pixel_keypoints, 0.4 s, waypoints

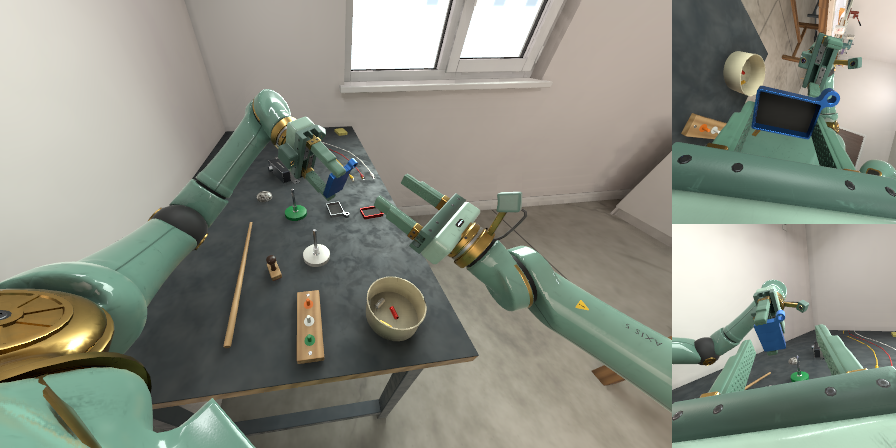R 103 -54 384, -71 -62 33, 69 -54 48, 71. L -6 -78 429, 65 73 -21, 24 -46 -85, 64. Camera 449, 0 -76 -65

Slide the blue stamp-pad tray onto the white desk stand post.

R622516488541481526570444528 L449379470488448558474465533
